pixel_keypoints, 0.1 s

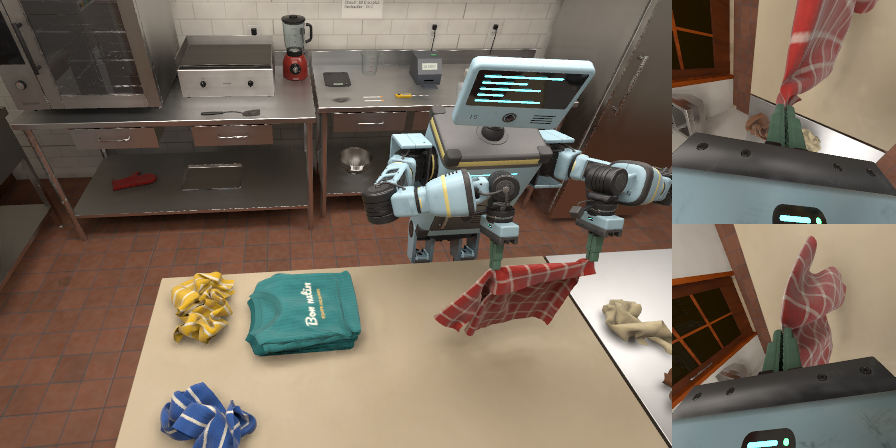R 417 105 1073, 2 96 29, -12 -29 95, 2. L 687 86 1098, 2 95 30, -11 -30 95, 2. Base. Camera 2004, 3 -75 -67

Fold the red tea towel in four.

R661488497658556499656553492 L762478497753542492756545498 B500500500
